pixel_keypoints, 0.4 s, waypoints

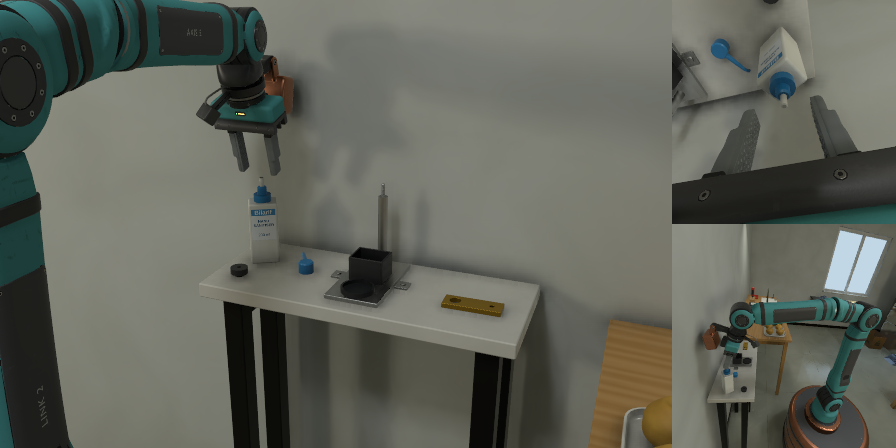R -129 -99 1205, 11 82 56, -92 -13 38, 49. Camera 506, -1 -94 -35

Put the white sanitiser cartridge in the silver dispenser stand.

R413357519
